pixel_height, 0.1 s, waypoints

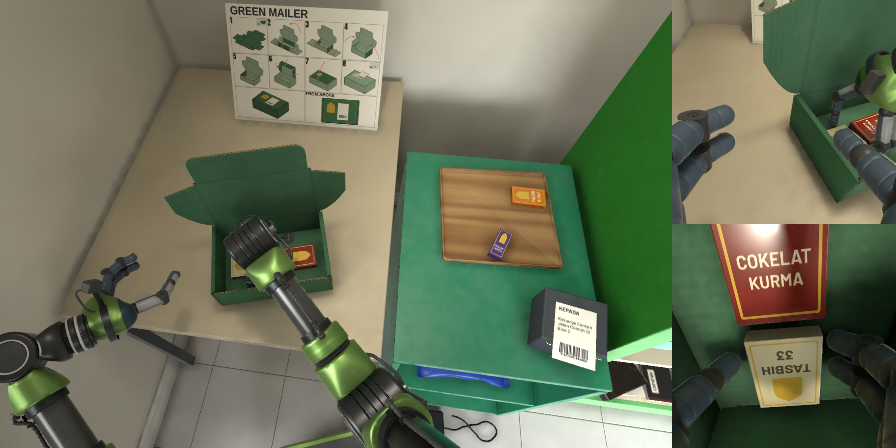R -218 835 376, -17 98 -3, 15 0 -99, 65, tips 0 -41 145, 12 40 147, -12 40 147. L -381 694 296, 29 38 88, 95 0 -31, 74, tips 0 47 145, 12 -45 147, -12 -45 147. Base. Camera 859, -3 87 49, 100 4 0

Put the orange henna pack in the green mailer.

R252257044500500500501t500498500i500502500m500502500 L151270165500500500501t500500500i500500500m500500500 B500499500
